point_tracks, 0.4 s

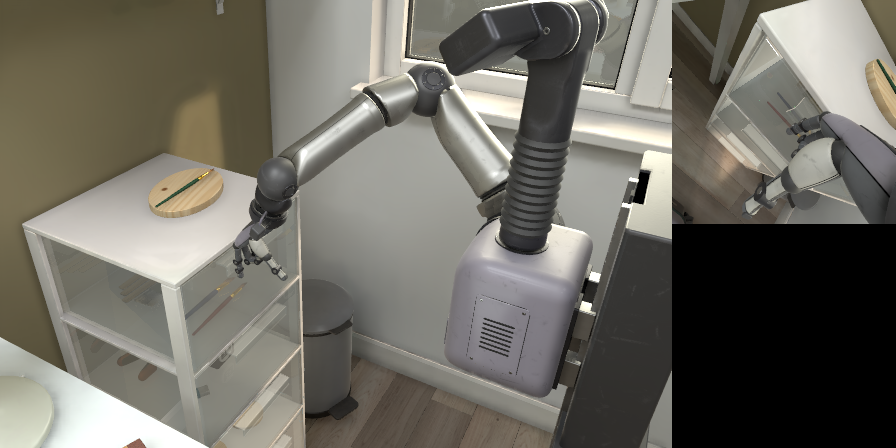R -135 91 1053, 25 89 37, -84 1 55, 61, tips 13 -11 103, 12 90 103, 5 36 62, -8 33 56. Camera 802, 1 -86 -51
0: (239.0, 213.6, 1.009)
1: (277.4, 274.5, 1.031)
2: (242.9, 272.8, 1.075)
3: (0.013, -0.011, 0.103)
4: (0.012, 0.090, 0.103)
5: (0.005, 0.036, 0.062)
6: (-0.008, 0.033, 0.056)

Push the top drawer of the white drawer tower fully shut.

0: (235.5, 212.5, 1.011)
1: (273.7, 273.3, 1.034)
2: (239.7, 271.6, 1.078)
3: (0.013, -0.011, 0.104)
4: (0.013, 0.090, 0.104)
6: (-0.008, 0.033, 0.055)
